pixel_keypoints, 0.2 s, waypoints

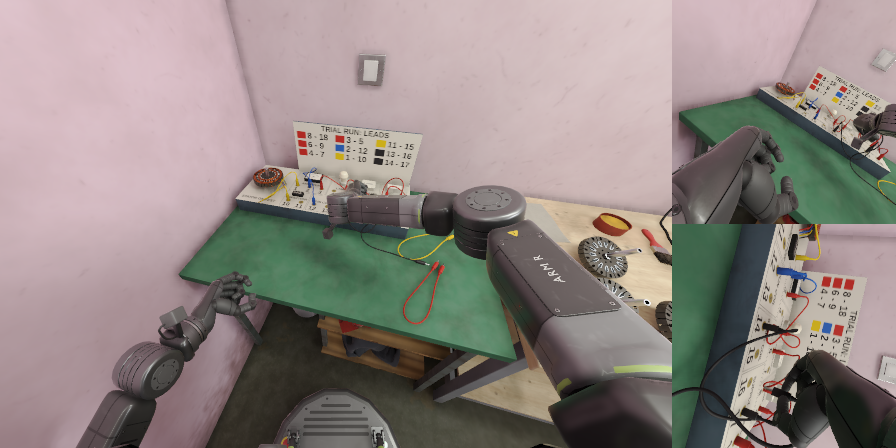R 109 -72 755, 76 12 64, -43 -64 64, 0, tips 18 35 106, 19 55 108, 6 45 63, -10 43 56, -22 42 51. L -197 159 543, 77 1 64, 50 62 -61, 11, tips 18 -28 106, 18 -66 108, 7 -43 74, -10 -40 66, -22 -39 59. Base. Head 0 45. Camera 1459, 0 -70 -71

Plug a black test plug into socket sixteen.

R509464533536468533534465524t501509496i502491495m500500500r500500500l500500500 L361611500420602505418591496t500500500i500500500m500500500r500500500l500501500 B500500500 E500500
